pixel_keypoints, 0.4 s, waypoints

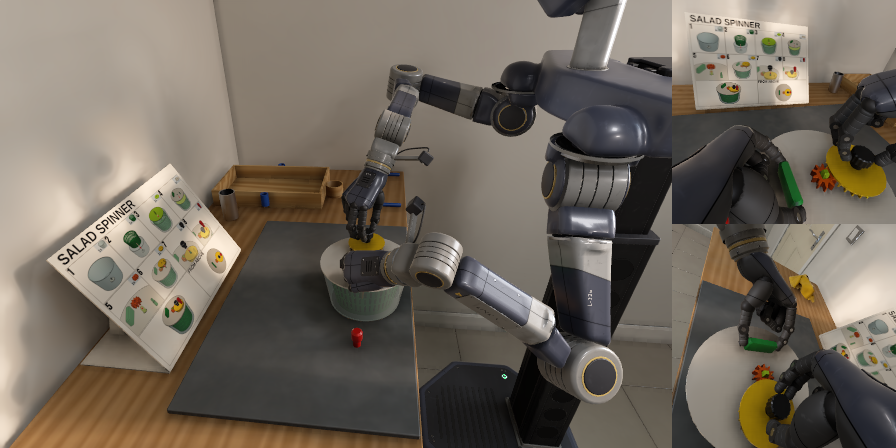R 70 16 887, 2 86 52, -63 41 -65, 30, tips 15 24 124, 24 69 125, 6 69 125, -10 41 62, -22 40 56. L 59 95 808, 9 28 96, 99 4 -10, 33, tips 15 -14 125, 15 -79 125, 6 -45 63, -10 -43 56, -22 -41 51. Base. Camera 637, -2 -86 -51

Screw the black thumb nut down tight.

R531438500530502502529517498t499500500i500500500m500499500r500500502l500500502 L525551500536567501519566499t501479496i502520497m500501501r500500500l501501501 B500499500
